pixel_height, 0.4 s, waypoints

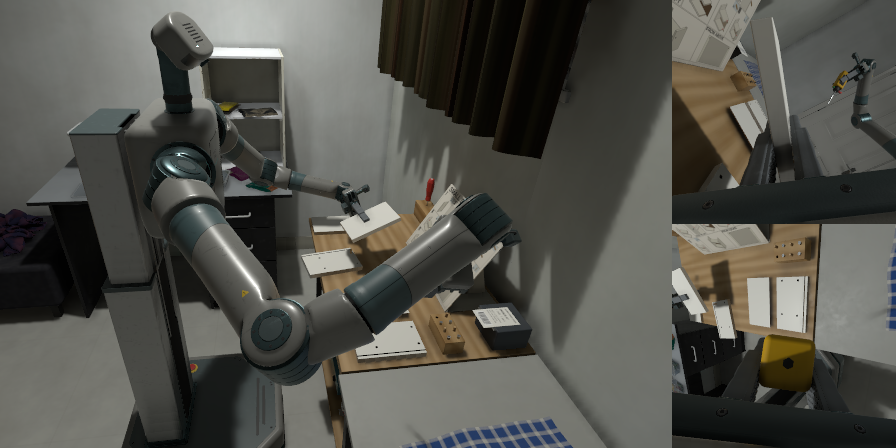R 208 516 683, -8 84 54, -1 54 -84, 42. L 143 749 1336, 32 0 -95, -32 -94 -11, 16. Base. Camera 909, 2 50 87, 100 -4 0

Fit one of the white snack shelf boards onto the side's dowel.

R426280394500500500490 L362220167479500564484 B500500500
